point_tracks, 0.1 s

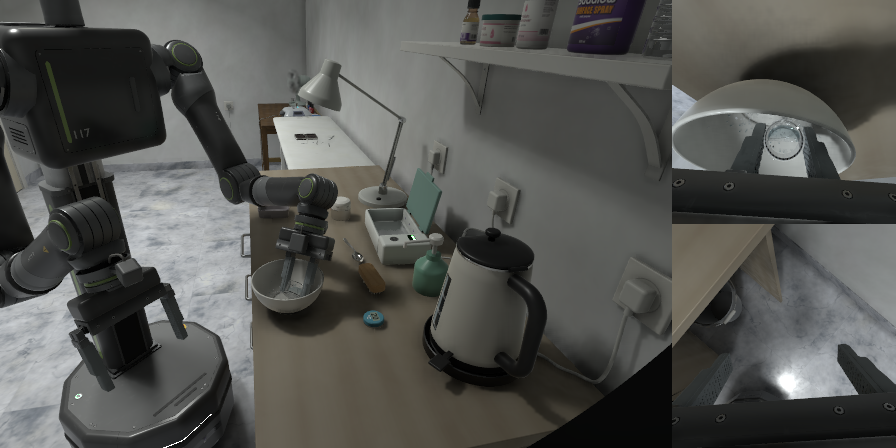R -285 196 579, 26 93 26, -54 37 -76, 110. L -85 135 803, -23 97 -6, 92 19 -34, 37. Camera 528, 2 -89 -45
0: (111.6, 282.4, 0.548)
1: (181.3, 328.8, 0.628)
2: (101.3, 383.0, 0.530)
10: (307.3, 231.9, 0.810)
11: (306.3, 291.5, 0.793)
12: (282.0, 284.7, 0.812)

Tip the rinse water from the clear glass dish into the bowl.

0: (111.5, 282.6, 0.548)
1: (181.2, 328.9, 0.628)
2: (101.2, 383.2, 0.530)
10: (310.7, 232.2, 0.826)
11: (305.4, 289.9, 0.795)
12: (283.9, 283.9, 0.812)
